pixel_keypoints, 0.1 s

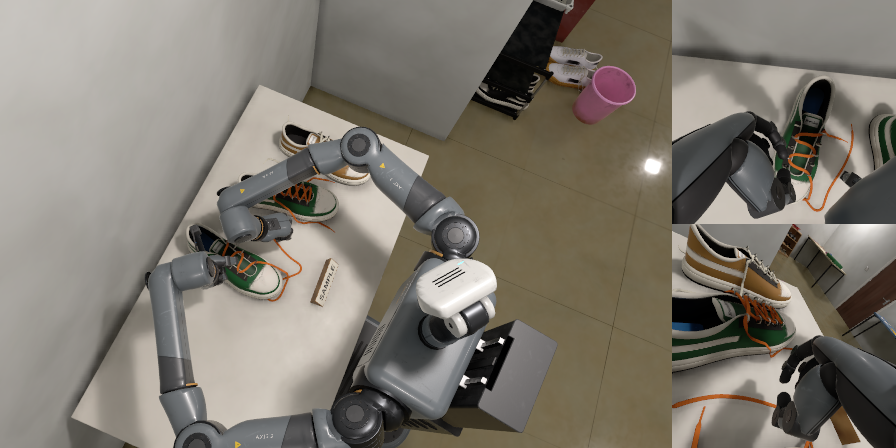R -171 26 1443, -14 36 92, 90 -33 27, 3, tips 18 33 108, 25 61 109, 6 44 75, -13 40 66. L -267 99 1302, 58 -11 81, 73 -37 -58, 3, tips 17 -32 107, 25 -61 109, 6 -44 75, -13 -40 67. Base. Camera 1452, 11 -34 -93

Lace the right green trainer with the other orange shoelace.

R441495510436521509446512511t500500500i500501500m500500499r500500500 L356586503399558493394568498t499500500i500500500m500500500r500500500
